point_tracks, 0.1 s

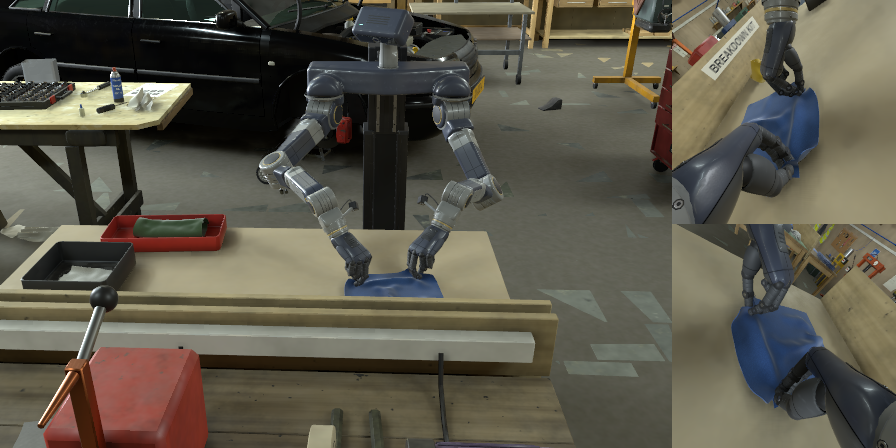R 61 154 1808, 1 91 42, 76 27 -60, 0, tips 15 40 124, 18 48 125, 4 50 125, -10 41 57, -22 41 52. L 232 136 1827, -1 91 42, 77 -26 58, 0, tips 17 -43 122, 23 -57 125, 7 -55 124, -10 -43 56, -22 -42 51. Base. Camera 1744, -1 -90 -43
0: (357.3, 239.8, 1.758)
1: (354.3, 277.8, 1.814)
2: (359.9, 280.1, 1.802)
3: (0.015, 0.040, 0.124)
4: (0.018, 0.048, 0.125)
5: (0.004, 0.050, 0.125)
6: (-0.010, 0.041, 0.057)
7: (-0.022, 0.041, 0.052)
10: (421.2, 232.9, 1.777)
11: (421.2, 270.9, 1.832)
12: (416.1, 273.0, 1.821)
13: (0.017, -0.043, 0.122)
14: (0.023, -0.057, 0.125)
15: (0.007, -0.055, 0.124)
16: (-0.010, -0.043, 0.056)
17: (-0.022, -0.042, 0.051)
base: (0.000, 0.000, 0.000)

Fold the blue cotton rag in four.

0: (357.3, 239.4, 1.757)
1: (354.2, 277.4, 1.814)
2: (359.9, 279.8, 1.802)
3: (0.018, 0.065, 0.113)
4: (0.019, 0.035, 0.120)
5: (0.005, 0.037, 0.118)
6: (-0.010, 0.042, 0.056)
7: (-0.021, 0.041, 0.051)
10: (421.3, 232.4, 1.775)
11: (421.2, 270.4, 1.830)
12: (416.1, 272.6, 1.819)
13: (0.018, -0.060, 0.114)
14: (0.021, -0.044, 0.120)
15: (0.006, -0.045, 0.119)
16: (-0.011, -0.043, 0.056)
17: (-0.021, -0.042, 0.051)
